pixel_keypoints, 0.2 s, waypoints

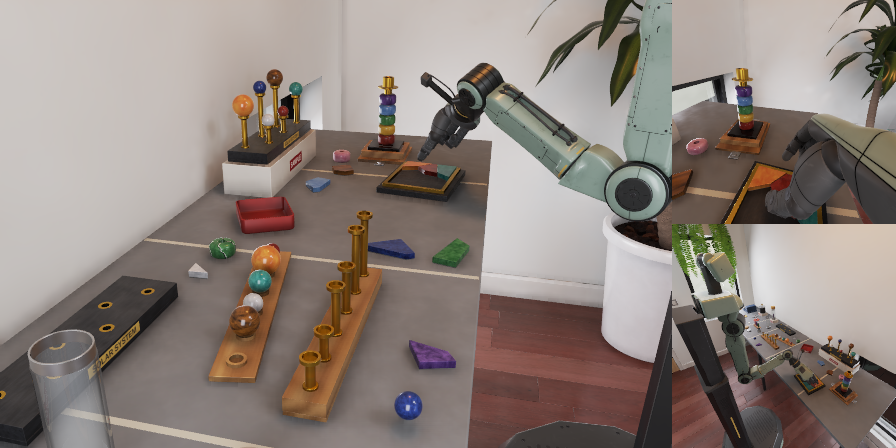R 214 -175 1407, -44 67 60, 44 -43 79, 34, tips 19 19 149, 20 92 150, 8 52 89, -13 48 80. Base. Camera 452, 0 -92 -38

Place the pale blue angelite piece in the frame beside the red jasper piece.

R605317501574386493577376492t500503500i500498500m499500500r500500501 B500500500
